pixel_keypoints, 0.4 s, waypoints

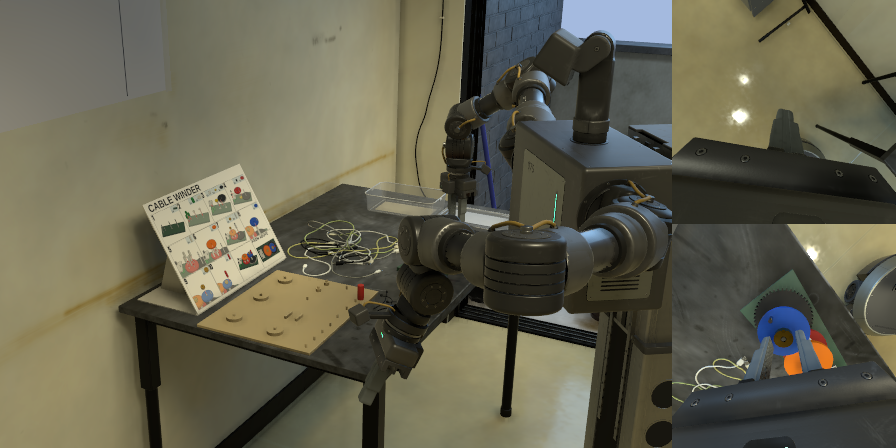R 346 -22 2414, 1 94 34, 51 29 -81, 32. L 50 276 1354, -42 87 26, -12 -34 93, 0. Base. Camera 925, 0 -94 -34

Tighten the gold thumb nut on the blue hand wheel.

R620427500609486493627488507 L562661500 B500500500
